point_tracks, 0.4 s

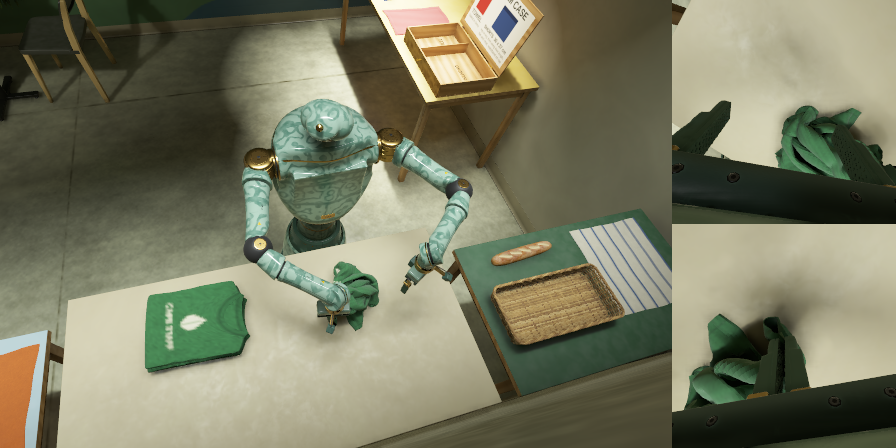R -18 339 1405, -9 51 85, -99 3 -12, 5. L 282 199 1380, -8 51 86, -70 58 -41, 110. Base. Camera 2293, 8 -51 -86
0: (332.8, 304.7, 1.302)
1: (333.5, 315.4, 1.406)
2: (326.7, 315.8, 1.403)
10: (422.6, 264.4, 1.278)
11: (402.0, 290.2, 1.354)
12: (424.4, 267.1, 1.407)
base: (0.000, 0.000, 0.000)

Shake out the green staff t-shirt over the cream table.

0: (316.0, 304.6, 1.245)
1: (318.1, 315.5, 1.350)
2: (311.2, 316.0, 1.347)
10: (422.5, 264.4, 1.277)
11: (401.9, 290.2, 1.353)
12: (424.4, 267.1, 1.407)
